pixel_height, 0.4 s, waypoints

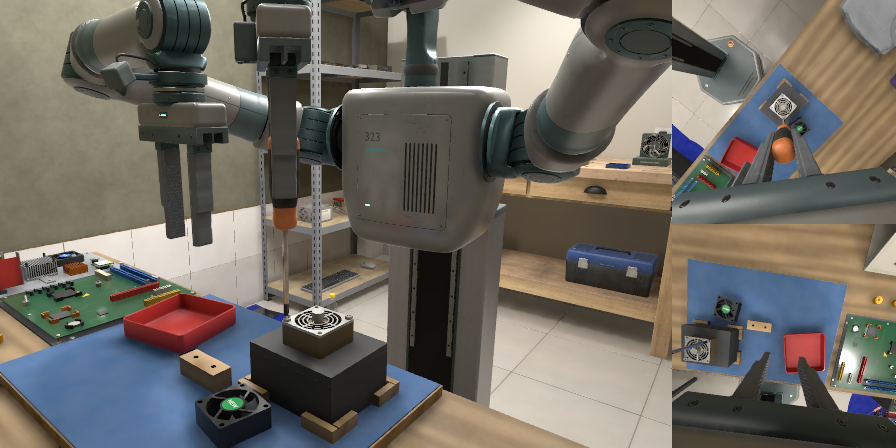R -195 156 626, 0 100 0, -77 0 64, 50. L -56 75 514, 0 100 0, 17 1 -99, 29. Base. Camera 340, 0 23 97, 100 0 0

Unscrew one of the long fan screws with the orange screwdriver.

R188231183 L282190257499462500471
